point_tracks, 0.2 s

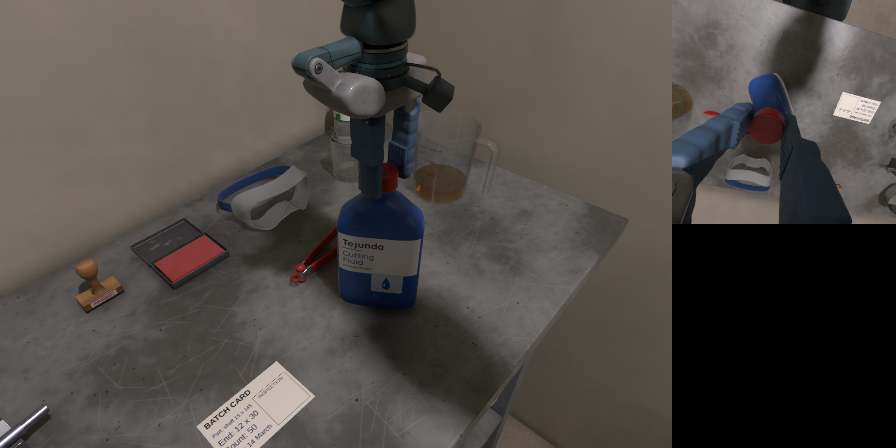R 46 -50 579, 3 77 63, -73 45 -52, 38. Camera 548, -3 -77 -63
0: (374.3, 90.2, 0.504)
1: (388.0, 173.6, 0.594)
2: (355.7, 192.7, 0.564)

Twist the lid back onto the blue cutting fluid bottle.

0: (370.8, 92.9, 0.513)
1: (376.3, 182.5, 0.591)
2: (360.3, 185.5, 0.587)
